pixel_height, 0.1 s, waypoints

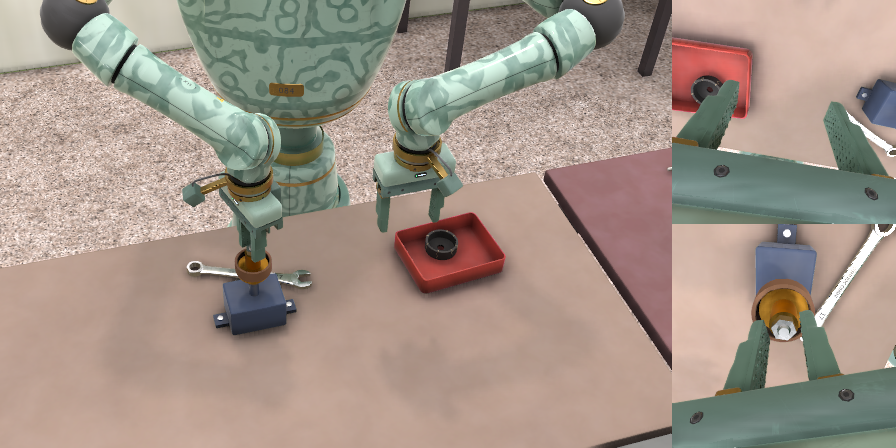R -97 1027 1004, 0 100 0, -56 0 83, 27. L 142 975 1021, 0 100 0, -96 0 -29, 73. Base. Camera 1192, 2 70 72, 100 -3 0

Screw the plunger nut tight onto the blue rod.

R251245165500490500500 L407216217500500500500 B499501500
